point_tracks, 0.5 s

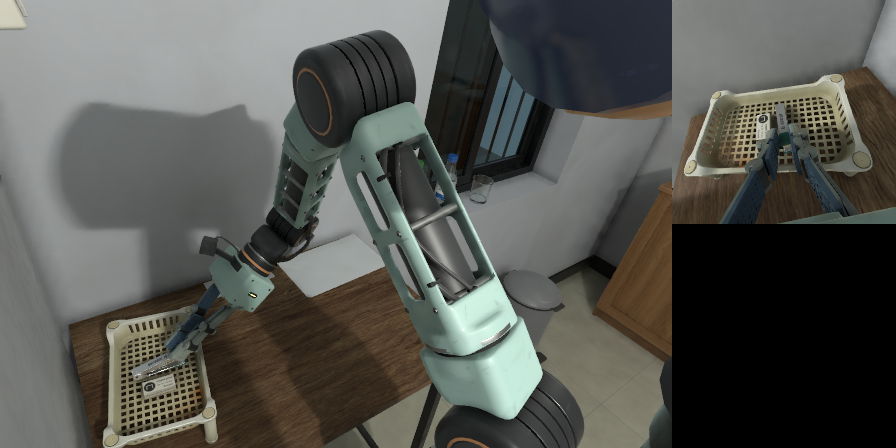R -261 202 741, -67 74 2, -53 -50 68, 16. Camera 678, 8 -83 -56
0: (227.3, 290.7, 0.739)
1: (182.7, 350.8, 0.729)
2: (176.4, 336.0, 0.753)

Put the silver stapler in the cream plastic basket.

0: (227.5, 294.3, 0.743)
1: (184.5, 357.2, 0.728)
2: (175.7, 336.2, 0.763)
